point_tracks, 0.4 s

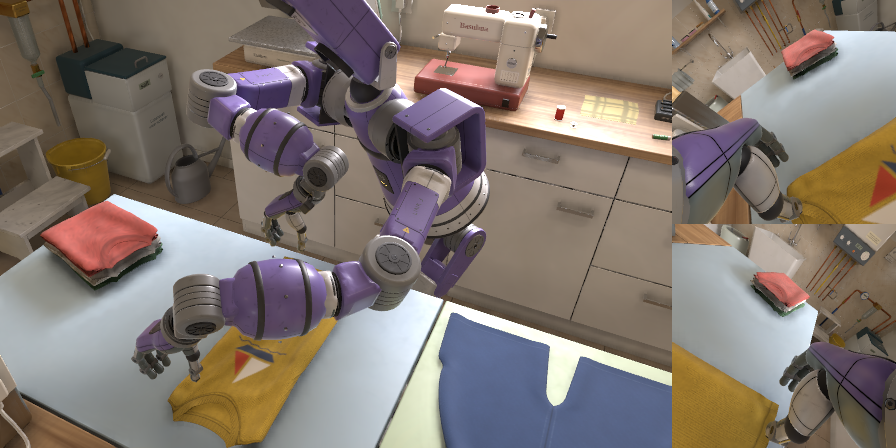R -105 40 1216, 7 81 58, -90 -20 39, 50, tips 15 14 124, 21 79 125, 4 79 125, -12 79 122. L -264 242 954, 7 81 58, 90 20 -39, 51, tips 15 -14 124, 21 -79 125, 4 -80 125, -12 -80 121. Base. Camera 850, 0 -79 -61
0: (278.7, 194.6, 1.146)
1: (300.3, 245.2, 1.202)
2: (272.1, 238.1, 1.229)
3: (0.015, 0.014, 0.124)
4: (0.021, 0.079, 0.125)
5: (0.004, 0.079, 0.125)
6: (-0.012, 0.079, 0.122)
10: (159.7, 315.8, 0.884)
11: (194.3, 373.6, 0.940)
12: (161.0, 361.0, 0.967)
13: (0.015, -0.014, 0.124)
14: (0.021, -0.079, 0.125)
15: (0.004, -0.080, 0.125)
16: (-0.012, -0.080, 0.121)
base: (0.000, 0.000, 0.000)

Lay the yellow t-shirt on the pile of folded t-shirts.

0: (297.9, 177.7, 1.097)
1: (316.3, 231.3, 1.157)
2: (286.5, 222.7, 1.182)
6: (-0.013, 0.079, 0.122)
10: (178.4, 300.8, 0.836)
11: (210.1, 362.2, 0.895)
12: (174.1, 347.4, 0.920)
15: (0.005, -0.080, 0.125)
